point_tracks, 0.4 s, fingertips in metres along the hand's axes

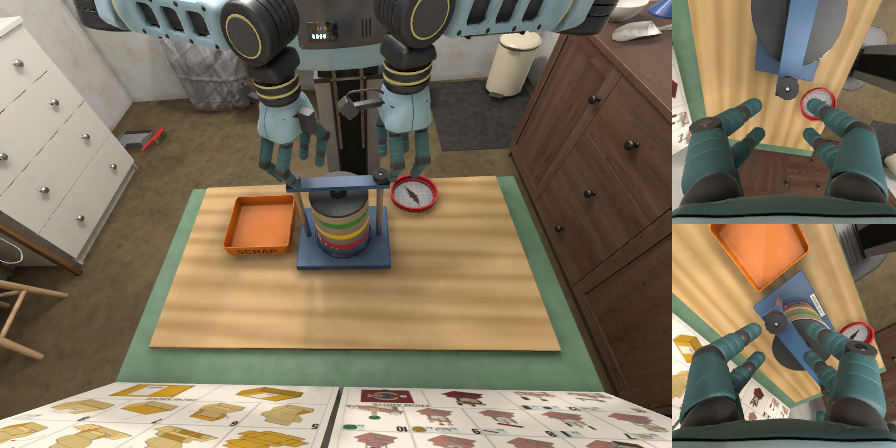R -62 -97 525, 10 58 81, 59 -69 42, 45, tips 18 -31 131, 19 31 131, -19 31 131, -19 -31 131. L 104 -106 508, 10 59 80, -15 -79 59, 46, tips 19 31 131, 19 -31 131, -19 -30 131, -19 30 131. Base. Camera 1404, -9 -58 -81
0: (281.7, 103.0, 0.428)
1: (285.9, 178.2, 0.511)
2: (310.5, 154.9, 0.539)
3 thumb: (0.018, -0.031, 0.131)
4 index: (0.019, 0.031, 0.131)
5 middle: (-0.019, 0.031, 0.131)
6 ring: (-0.019, -0.031, 0.131)
10: (403.9, 91.2, 0.411)
11: (392.6, 146.0, 0.528)
12: (403.5, 172.7, 0.489)
13 thumb: (0.019, 0.031, 0.131)
14 index: (0.019, -0.031, 0.131)
15 middle: (-0.019, -0.030, 0.131)
16 ring: (-0.019, 0.030, 0.131)
base: (0.000, 0.000, 0.000)

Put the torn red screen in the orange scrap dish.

0: (311.3, 71.3, 0.495)
1: (301.3, 153.4, 0.562)
2: (339.4, 114.0, 0.621)
3 thumb: (0.018, -0.064, 0.132)
4 index: (0.019, 0.066, 0.132)
5 middle: (-0.019, 0.066, 0.131)
6 ring: (-0.019, -0.066, 0.131)
10: (504.6, 70.9, 0.380)
11: (456.7, 129.9, 0.504)
12: (500.8, 167.0, 0.448)
13 thumb: (0.019, 0.048, 0.131)
14 index: (0.019, -0.048, 0.131)
15 middle: (-0.019, -0.048, 0.131)
16 ring: (-0.019, 0.048, 0.131)
